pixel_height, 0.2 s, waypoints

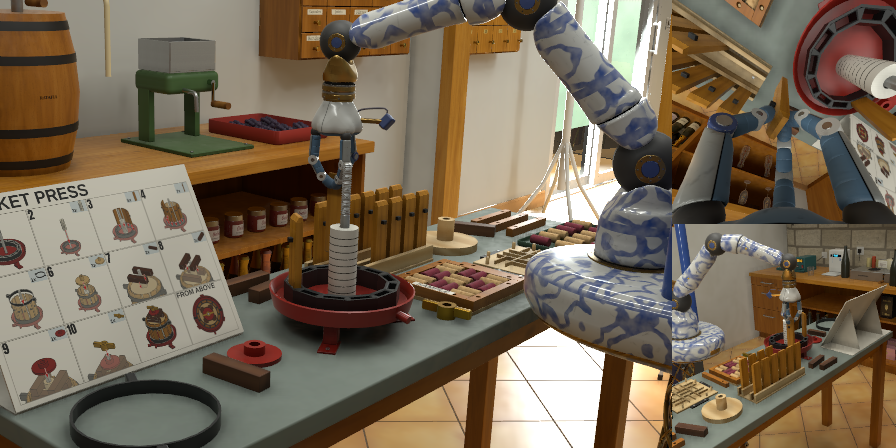R 12 350 1642, 0 100 0, -59 0 -81, 6, tips 0 -20 146, 6 3 145, -6 4 145. Base. Camera 572, 1 25 97, 100 -4 0

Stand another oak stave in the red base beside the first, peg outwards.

R329180226500468500494t500510495i488493492m512493492
